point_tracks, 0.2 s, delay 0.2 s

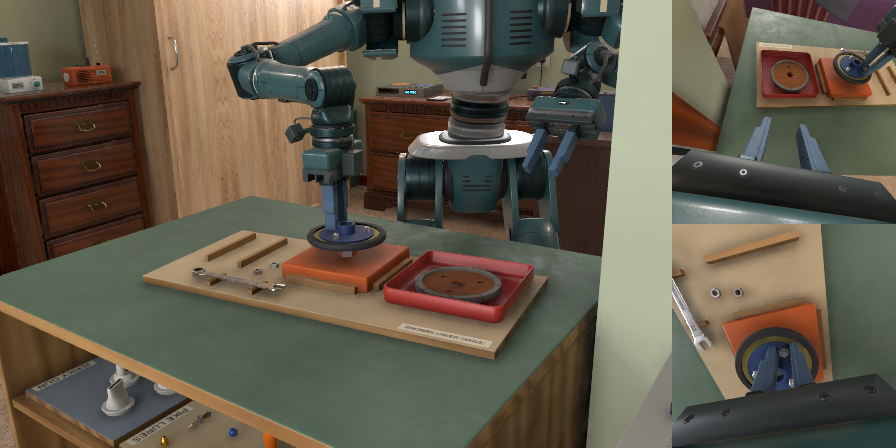R 0 -7 1066, 4 95 30, 50 -28 82, 18. L 330 -94 1065, -47 84 -27, -70 -18 69, 36. Base. Camera 396, -4 -95 -30
0: (331.9, 144.5, 1.031)
1: (329.3, 222.0, 1.051)
2: (341.1, 215.5, 1.082)
10: (570.1, 104.9, 1.097)
11: (525.8, 162.3, 1.084)
12: (557.9, 166.4, 1.045)
base: (0.000, 0.000, 0.000)

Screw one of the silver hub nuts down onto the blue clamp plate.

0: (331.5, 134.0, 1.026)
1: (335.0, 212.3, 1.043)
2: (334.8, 205.6, 1.080)
10: (570.0, 105.0, 1.097)
11: (525.7, 162.4, 1.084)
12: (557.8, 166.5, 1.045)
